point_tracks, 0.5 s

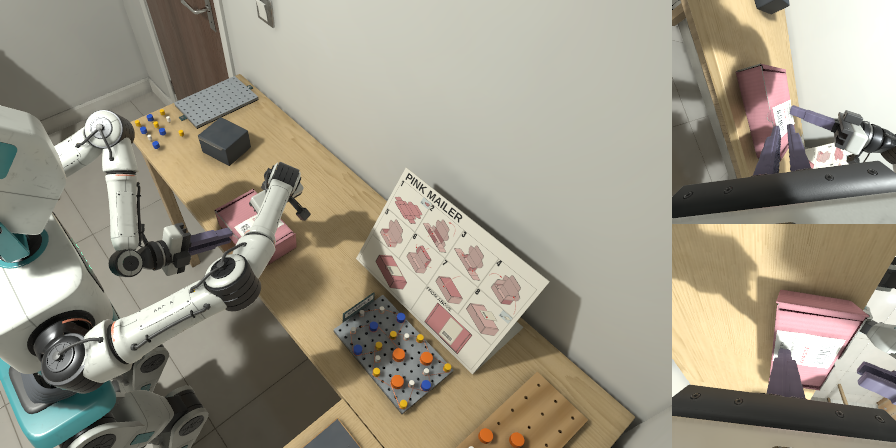R -185 -28 1345, -26 29 92, -78 49 -38, 0. L -288 32 1274, 73 -22 65, 31 -74 -60, 13. Base. Camera 1125, 0 -62 -79
0: (274.5, 198.0, 1.235)
1: (270.9, 211.2, 1.349)
2: (264.9, 214.7, 1.341)
10: (181.9, 246.8, 1.196)
11: (225.8, 230.5, 1.264)
12: (223.6, 239.7, 1.284)
base: (0.000, 0.000, 0.000)

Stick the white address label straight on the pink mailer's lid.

0: (262.3, 206.6, 1.226)
1: (259.7, 219.1, 1.340)
2: (253.6, 222.7, 1.332)
10: (177.4, 247.6, 1.187)
11: (221.9, 231.1, 1.255)
12: (219.7, 240.4, 1.275)
